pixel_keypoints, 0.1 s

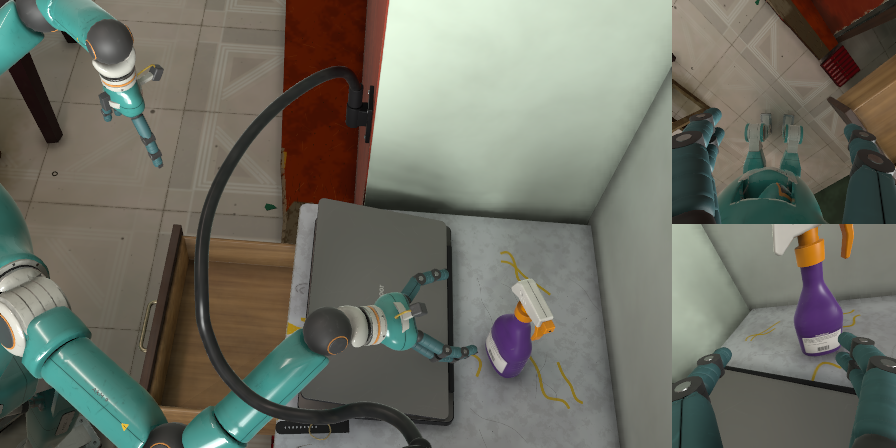R 188 144 1310, 86 -6 51, 25 92 -32, 114, tips 0 -66 145, 12 65 147, -12 65 146. L -373 -164 1502, -4 55 83, 66 64 -40, 126, tips 0 75 145, 12 -74 147, -12 -74 147. Camera 2032, 4 -55 -83

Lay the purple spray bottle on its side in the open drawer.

R561672492610609497637719486t500500500i500500500m500500500
